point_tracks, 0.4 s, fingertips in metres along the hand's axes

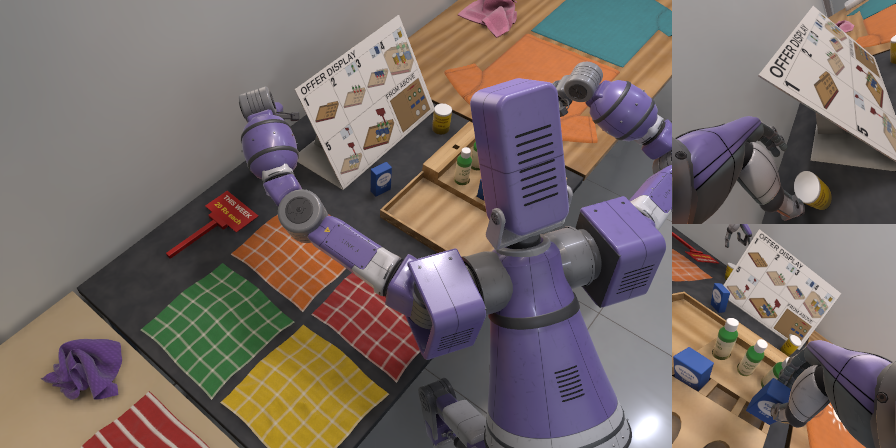R 477 -238 1624, 3 64 76, -75 -49 44, 22, tips 15 27 124, 24 63 125, 6 64 125, -10 43 56. L -151 -221 1632, 3 64 77, -3 77 -64, 70, tips 15 -4 124, 24 -90 125, 6 -89 126, -10 -40 66. Base. Camera 1256, -3 -64 -77
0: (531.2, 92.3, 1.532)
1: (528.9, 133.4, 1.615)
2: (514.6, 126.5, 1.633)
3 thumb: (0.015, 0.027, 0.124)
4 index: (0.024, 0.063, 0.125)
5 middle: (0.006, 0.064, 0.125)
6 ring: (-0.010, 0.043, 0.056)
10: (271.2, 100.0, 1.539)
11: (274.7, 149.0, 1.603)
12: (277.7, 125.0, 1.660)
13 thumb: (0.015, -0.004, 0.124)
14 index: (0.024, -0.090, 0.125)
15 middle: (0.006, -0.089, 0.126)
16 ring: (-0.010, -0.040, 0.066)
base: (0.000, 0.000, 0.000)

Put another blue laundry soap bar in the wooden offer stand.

0: (529.6, 98.0, 1.546)
1: (524.9, 137.3, 1.631)
2: (515.6, 132.7, 1.643)
3 thumb: (0.016, 0.038, 0.122)
4 index: (0.023, 0.057, 0.123)
5 middle: (0.006, 0.058, 0.123)
6 ring: (-0.010, 0.042, 0.056)
10: (271.2, 100.0, 1.539)
11: (274.8, 149.0, 1.603)
12: (277.8, 124.9, 1.660)
13 thumb: (0.015, -0.005, 0.124)
16 ring: (-0.010, -0.041, 0.065)
